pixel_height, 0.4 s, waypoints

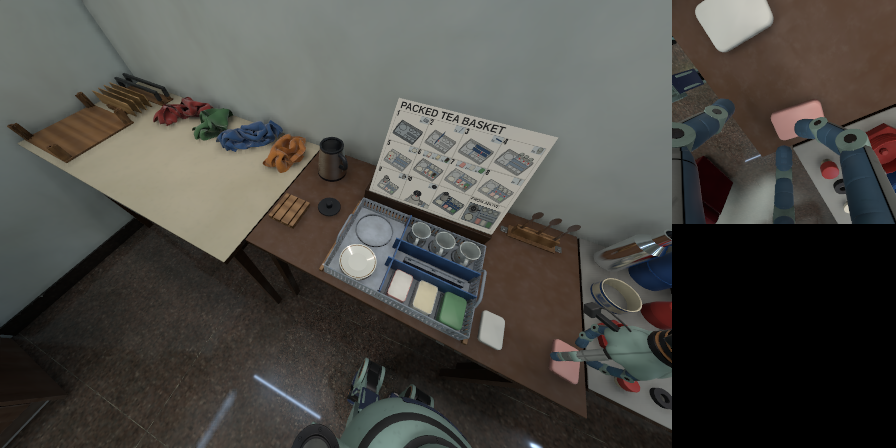R 563 587 23, -1 100 1, 100 1 10, 53, tips 0 -62 148, 18 11 147, -18 10 147. Base. Head 28 58. Camera 698, 0 85 53, 100 0 0

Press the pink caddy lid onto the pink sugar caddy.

R606368079498574500499t500500500i500500500m501501500 B500500500
